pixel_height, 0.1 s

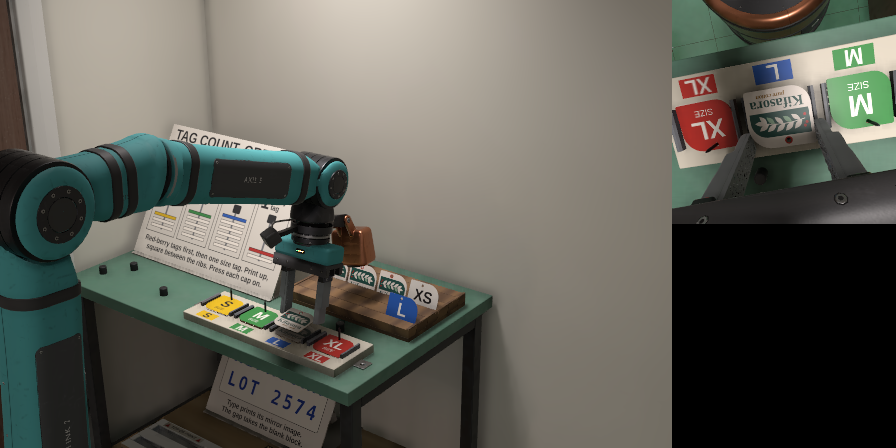R -71 741 1488, -13 98 -18, -81 0 59, 59. Camera 786, -1 37 93, 100 2 0

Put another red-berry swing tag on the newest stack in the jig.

R302314039500499500497
